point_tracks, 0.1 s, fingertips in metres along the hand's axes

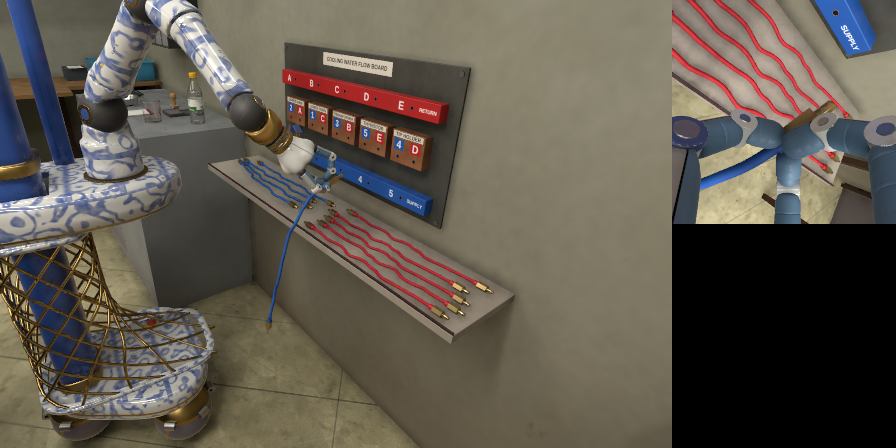R -19 -98 957, 63 51 58, 68 0 -74, 6, tips 0 -9 133, 6 4 126, -12 11 133. Base. Camera 1314, 4 -89 -46
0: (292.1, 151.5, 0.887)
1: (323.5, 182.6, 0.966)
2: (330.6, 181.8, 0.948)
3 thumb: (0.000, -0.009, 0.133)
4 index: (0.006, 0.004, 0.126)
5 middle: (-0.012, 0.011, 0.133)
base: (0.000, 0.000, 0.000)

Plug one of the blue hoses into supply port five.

0: (315.3, 154.8, 0.901)
1: (343.2, 184.5, 0.984)
2: (349.4, 183.6, 0.970)
3 thumb: (0.000, 0.000, 0.127)
5 middle: (-0.003, 0.002, 0.125)
